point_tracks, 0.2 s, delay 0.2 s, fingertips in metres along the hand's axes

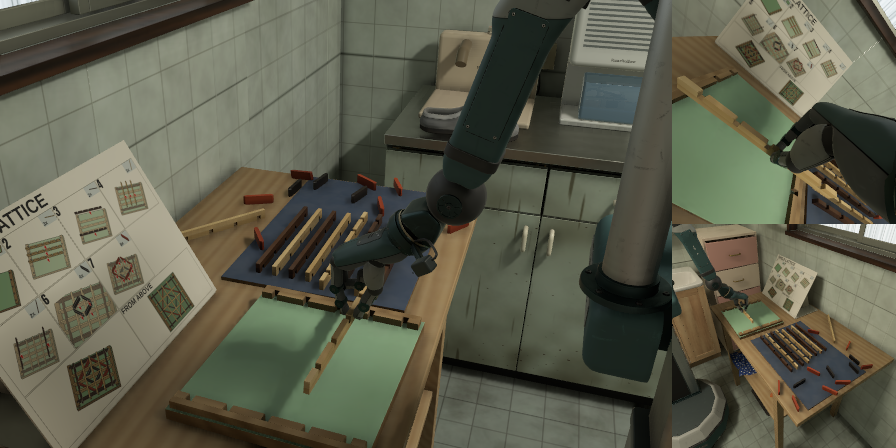R 24 122 996, -9 87 48, -92 -26 30, 0, tips 15 38 124, 16 56 125, 6 42 63. Base. Camera 662, 1 -89 -45
0: (360.3, 235.3, 0.939)
1: (357.8, 309.6, 0.993)
2: (344.9, 305.5, 0.999)
3 thumb: (0.015, 0.038, 0.124)
4 index: (0.016, 0.056, 0.125)
5 middle: (0.006, 0.042, 0.063)
base: (0.000, 0.000, 0.000)

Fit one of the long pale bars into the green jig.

0: (351.5, 262.1, 0.941)
1: (353.8, 336.2, 0.992)
2: (340.8, 332.7, 0.998)
3 thumb: (0.016, 0.047, 0.122)
4 index: (0.018, 0.048, 0.122)
5 middle: (0.006, 0.042, 0.062)
